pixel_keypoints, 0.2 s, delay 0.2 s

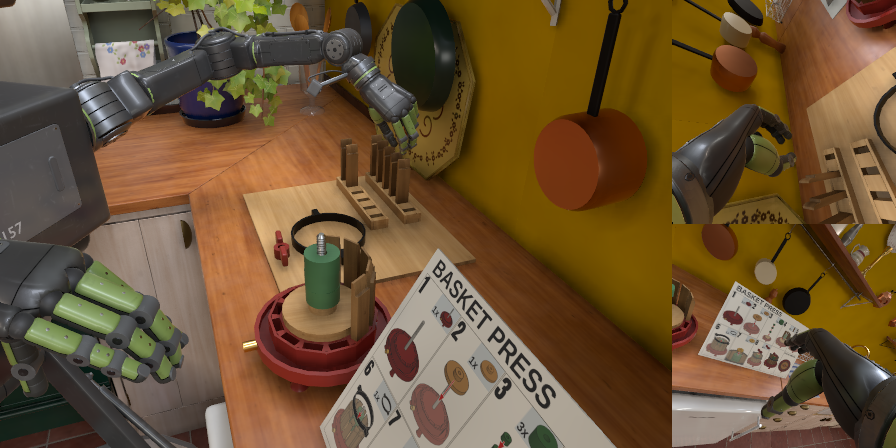R -175 103 375, 34 81 49, 94 -30 -16, 96, tips 15 -12 123, 21 106 124, 4 106 125, -13 107 122, -28 104 102. L 130 -165 1038, 35 69 63, -57 -38 73, 21, tips 15 -29 124, 23 -65 126, 7 -65 126, -10 -40 66, -22 -39 60. Base. Camera 1502, -1 -86 -51

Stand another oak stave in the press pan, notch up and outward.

R160514501201733501336675501 L547316580562380568571390561t500500500m500500500r500500499l500500500 B500500500
